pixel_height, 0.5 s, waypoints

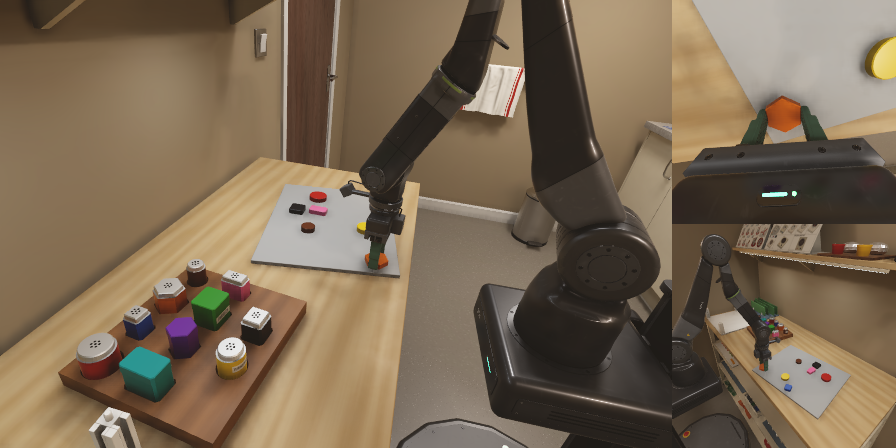R 129 472 685, 0 100 0, 34 0 94, 47. Camera 497, 4 50 87, 100 -8 0

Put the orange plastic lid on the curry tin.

R310247086500477500489
